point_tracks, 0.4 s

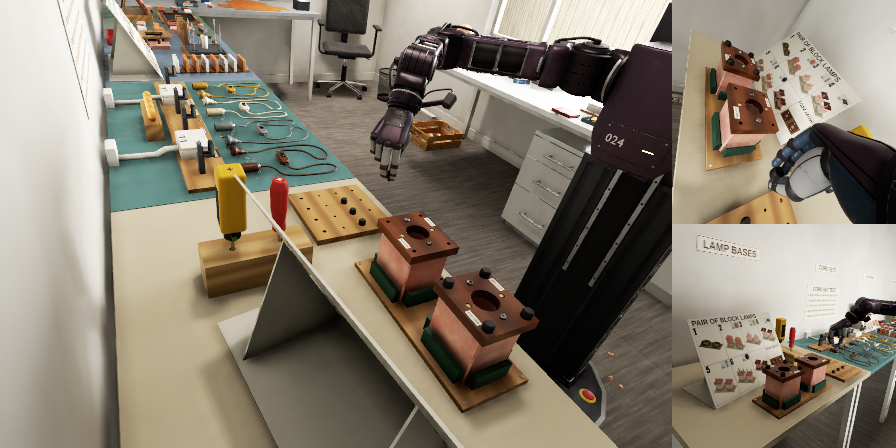R 106 -101 772, -10 81 58, -41 49 -77, 9, tips 13 27 105, 20 49 106, 5 49 105, -9 35 48, -18 34 43. Base. Camera 519, 10 -81 -57
0: (401.9, 110.4, 0.703)
1: (391.9, 167.9, 0.783)
2: (387.4, 173.7, 0.761)
3: (0.013, 0.027, 0.105)
4: (0.020, 0.049, 0.106)
5: (0.005, 0.049, 0.105)
6: (-0.009, 0.035, 0.048)
7: (-0.018, 0.034, 0.043)
base: (0.000, 0.000, 0.000)

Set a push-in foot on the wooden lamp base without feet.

0: (440.9, 131.9, 0.634)
1: (425.1, 194.0, 0.710)
2: (422.4, 198.9, 0.694)
3: (0.014, 0.038, 0.102)
4: (0.019, 0.042, 0.104)
5: (0.005, 0.045, 0.103)
6: (-0.008, 0.035, 0.048)
7: (-0.018, 0.035, 0.043)
